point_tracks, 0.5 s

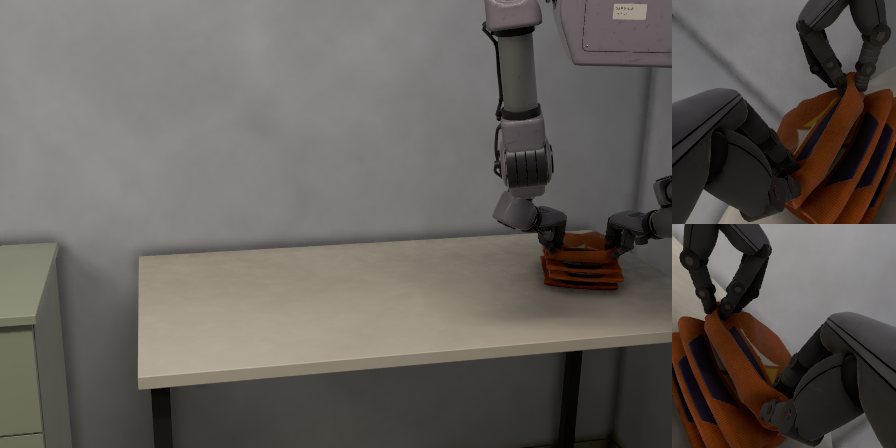R 651 61 2049, -14 70 70, -45 -67 59, 2, tips 19 32 124, 21 50 125, 5 47 126, -11 47 122, -28 49 110. L 524 54 2070, 27 72 63, -68 61 -40, 0, tips 14 -34 123, 21 -49 125, 5 -49 126, -11 -47 122, -28 -49 110. Base. Camera 730, 1 -96 -28
0: (629.3, 212.6, 1.965)
1: (613.3, 251.9, 2.043)
2: (607.4, 245.6, 2.055)
3: (0.019, 0.032, 0.124)
4: (0.021, 0.050, 0.125)
5: (0.005, 0.047, 0.126)
6: (-0.011, 0.047, 0.122)
7: (-0.028, 0.049, 0.110)
10: (548.9, 208.7, 1.993)
11: (552.2, 248.2, 2.065)
12: (557.1, 243.0, 2.074)
13: (0.014, -0.034, 0.123)
14: (0.021, -0.049, 0.125)
15: (0.005, -0.049, 0.126)
16: (-0.011, -0.047, 0.122)
17: (-0.028, -0.049, 0.110)
base: (0.000, 0.000, 0.000)

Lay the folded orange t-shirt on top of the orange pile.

0: (629.4, 217.0, 1.956)
1: (613.1, 256.0, 2.034)
2: (607.7, 250.2, 2.046)
3: (0.019, 0.060, 0.112)
4: (0.019, 0.030, 0.117)
5: (0.005, 0.038, 0.121)
7: (-0.029, 0.050, 0.110)
10: (548.7, 212.7, 1.984)
11: (552.0, 252.3, 2.056)
12: (556.9, 247.1, 2.064)
13: (0.019, -0.062, 0.111)
14: (0.019, -0.031, 0.116)
15: (0.005, -0.038, 0.120)
16: (-0.010, -0.048, 0.122)
17: (-0.029, -0.049, 0.110)
